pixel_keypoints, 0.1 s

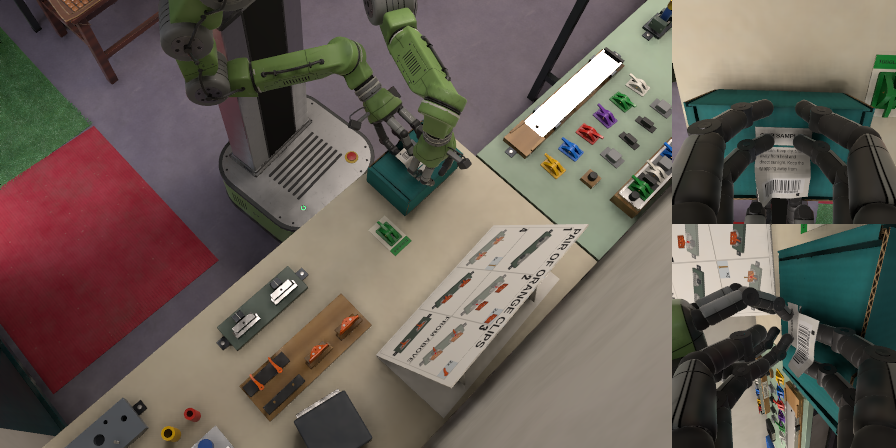R 172 -177 1424, 61 77 21, -34 1 94, 39, tips 18 -23 147, 18 32 146, -18 23 147, -18 -23 147. L 218 -120 1429, 5 43 90, -71 64 -27, 19, tips 19 17 147, 18 -18 146, -18 -17 146, -18 17 146. Base. Camera 1364, 1 -38 -93

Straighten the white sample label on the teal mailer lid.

R543323500580382497568388502t500500500i500502501m500500500r500499500 L597380507588429507598416506t500500500i500500500m500489504r500512504 B500500500
